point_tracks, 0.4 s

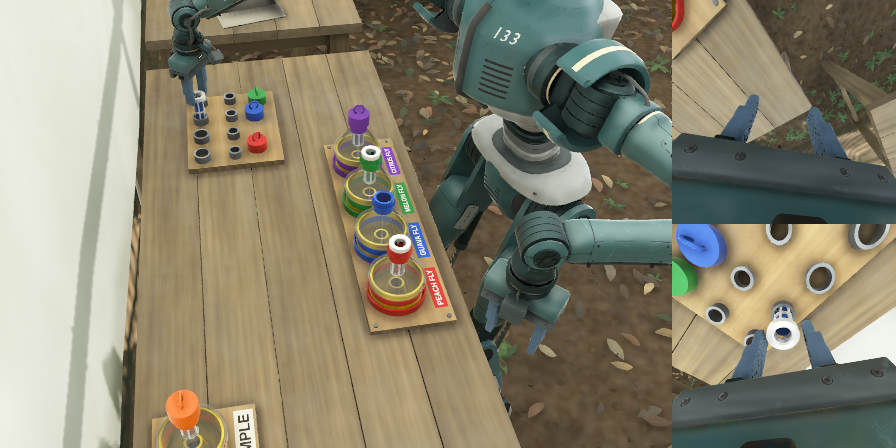R -331 -308 1649, -1 70 71, -40 65 -65, 43. L 270 168 1066, -1 71 71, 80 43 -42, 59. Base. Camera 1053, 0 -70 -71
0: (188.5, 48.6, 1.563)
1: (202.4, 86.1, 1.669)
2: (188.3, 100.2, 1.629)
10: (527.2, 282.2, 0.981)
11: (535.1, 345.7, 1.050)
12: (488.3, 320.1, 1.083)
base: (0.000, 0.000, 0.000)

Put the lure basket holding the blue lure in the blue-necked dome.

0: (188.2, 45.8, 1.558)
1: (201.4, 84.5, 1.662)
2: (189.0, 96.8, 1.626)
10: (527.3, 282.2, 0.981)
11: (535.2, 345.8, 1.050)
12: (488.4, 320.0, 1.083)
